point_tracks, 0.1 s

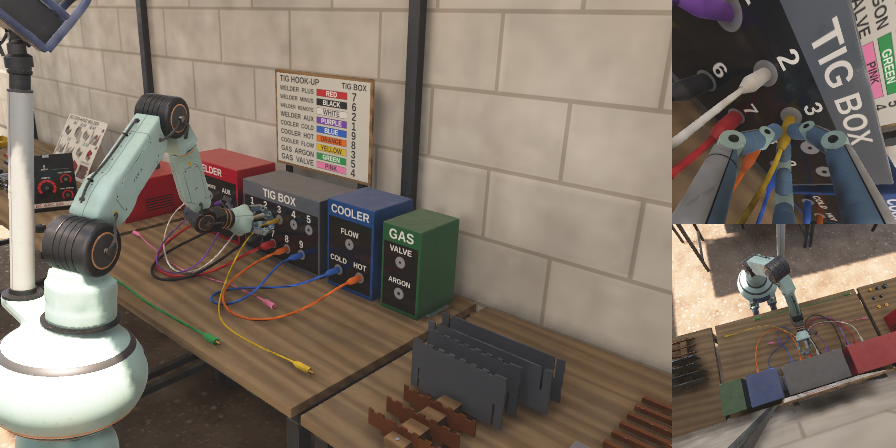R -212 -5 1930, 68 6 73, 71 -29 -64, 9, tips 0 -11 146, 10 6 146, -13 7 147. Base. Camera 782, 1 -94 -33
0: (236.2, 218.8, 1.843)
1: (264.0, 222.7, 1.940)
2: (270.0, 220.0, 1.921)
3: (0.000, -0.011, 0.146)
4: (0.010, 0.006, 0.146)
5: (-0.013, 0.007, 0.147)
base: (0.000, 0.000, 0.000)

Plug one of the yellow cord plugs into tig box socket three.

0: (239.3, 218.5, 1.851)
1: (263.8, 223.9, 1.957)
2: (275.9, 218.4, 1.920)
3: (0.000, 0.021, 0.121)
4: (-0.027, -0.016, 0.107)
5: (0.027, -0.016, 0.107)
